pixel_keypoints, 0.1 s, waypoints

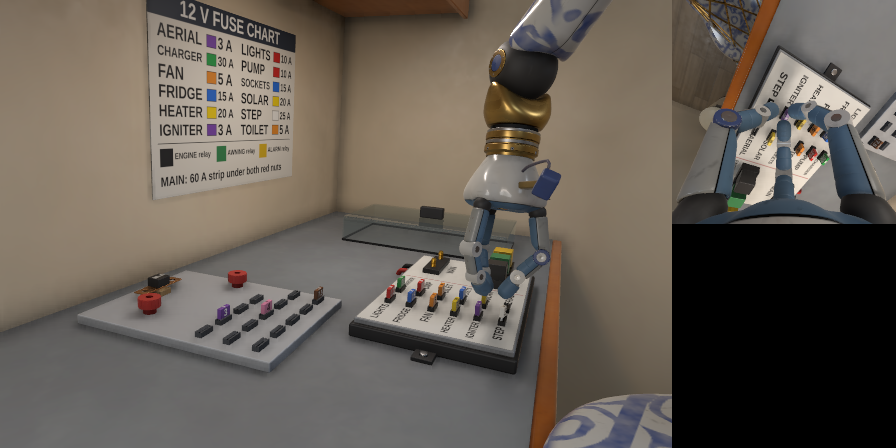R 181 71 578, -13 99 3, -91 -13 39, 13, tips 0 -15 146, 12 7 145, -13 7 145. Base. Camera 254, 5 -98 -21

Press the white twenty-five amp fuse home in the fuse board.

R669438501671594500638585503t500499501i502501502m498501501 B500500499
